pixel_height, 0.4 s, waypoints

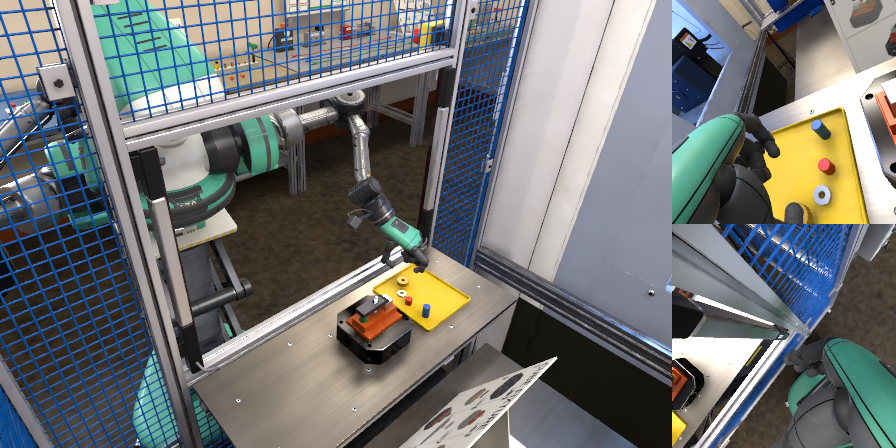R -345 443 758, 76 58 30, -29 72 -63, 96, tips 15 -12 123, 21 106 124, 4 106 125, -13 107 122, -28 104 102. L 183 740 891, 11 99 -6, -87 13 48, 31, tips 16 -15 110, 16 -78 109, 6 -44 75, -10 -40 67, -22 -39 60. Base. Camera 821, 1 56 83, 100 -2 0

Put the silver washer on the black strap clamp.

R147189378501501500500 L403270080504496507491t500495497i500507498m500501500r500500500l500500500 B500500500
